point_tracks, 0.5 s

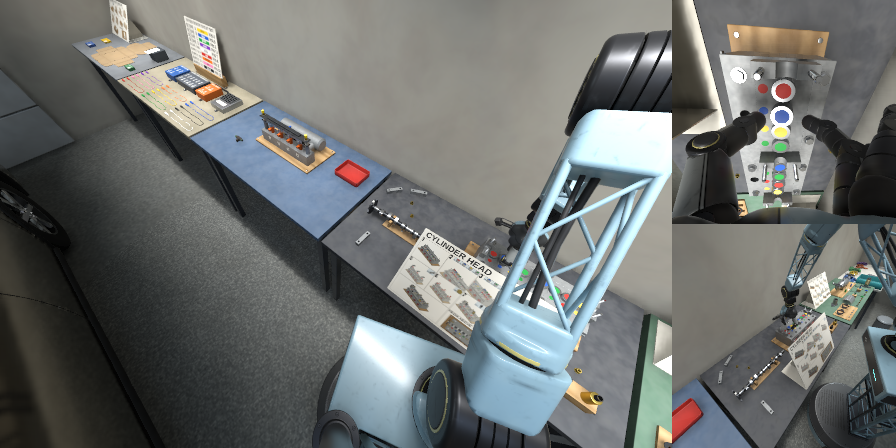R 636 113 889, 10 58 81, 66 -65 39, 49, tips 0 -37 176, 30 125 157, 0 35 178, -30 123 159. Base. Camera 938, 0 -57 -82
0: (524.6, 236.0, 0.792)
1: (503.5, 260.1, 0.875)
2: (510.7, 247.1, 0.902)
3: (0.000, -0.037, 0.176)
4: (0.030, 0.125, 0.157)
5: (0.000, 0.035, 0.178)
6: (-0.030, 0.123, 0.159)
base: (0.000, 0.000, 0.000)

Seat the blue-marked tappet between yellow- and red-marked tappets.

0: (518.7, 238.7, 0.807)
1: (500.7, 262.3, 0.890)
2: (508.1, 249.2, 0.915)
6: (-0.030, 0.125, 0.157)
